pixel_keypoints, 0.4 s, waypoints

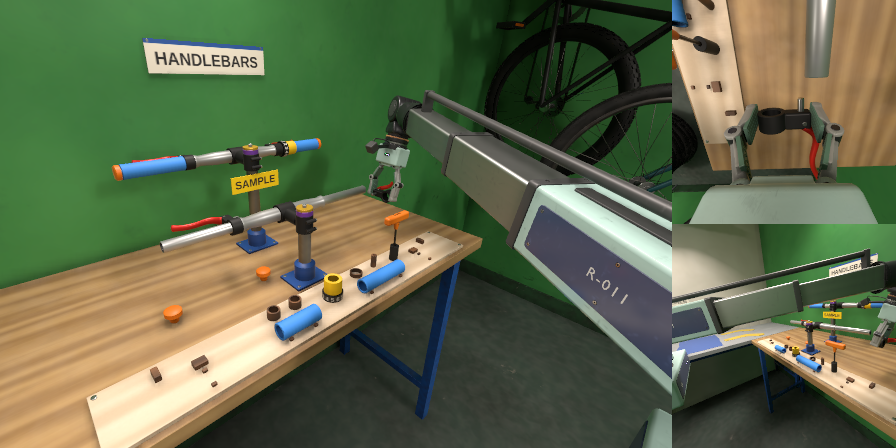R 131 -85 954, -23 94 25, -68 -34 65, 64. Base. Camera 1242, 3 -91 -42

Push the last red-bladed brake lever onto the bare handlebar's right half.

R537378508537446512518436503 B500500500
